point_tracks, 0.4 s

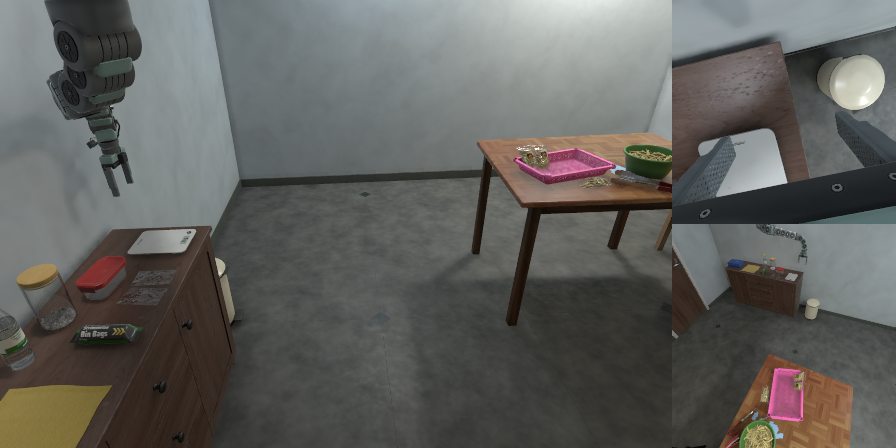R -836 -146 1660, 5 87 50, 0 -50 87, 110. Base. Camera 1659, -5 -87 -50
0: (112.7, 156.8, 1.601)
1: (114.5, 192.9, 1.604)
2: (129.1, 179.0, 1.717)
base: (0.000, 0.000, 0.000)

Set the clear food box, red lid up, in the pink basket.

0: (112.5, 159.9, 1.588)
1: (115.5, 196.2, 1.591)
2: (128.2, 182.1, 1.704)
